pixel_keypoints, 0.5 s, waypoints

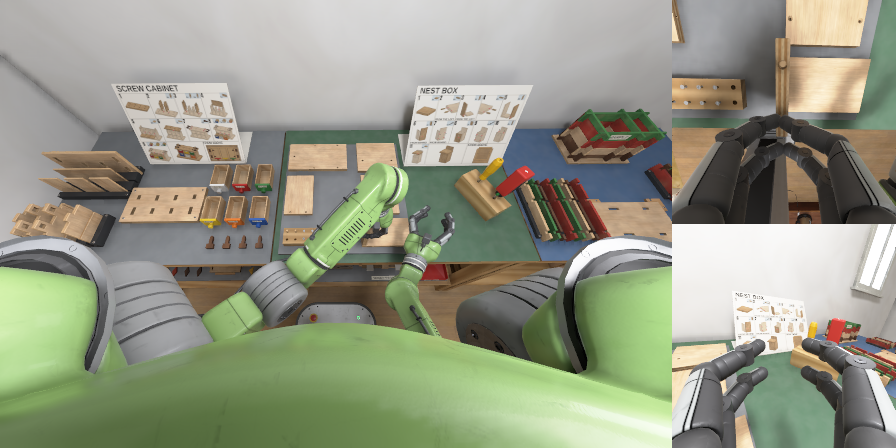R 292 -23 659, 50 -79 37, 85 38 -36, 40, tips 18 -28 146, 18 28 146, -18 28 147, -18 -28 147. L 103 19 692, 1 39 92, 100 -1 -1, 0, tips 19 1 143, 18 -10 148, -18 -7 146, -18 6 146. Base. Head 0 65. Camera 787, 0 -42 -91

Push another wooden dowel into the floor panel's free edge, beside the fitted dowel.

R583536503586480505610493500t500500500i500500500m500500499r500500499 L537479498536507497527507497t500509501i500493500m500493500r500507500 B500500500
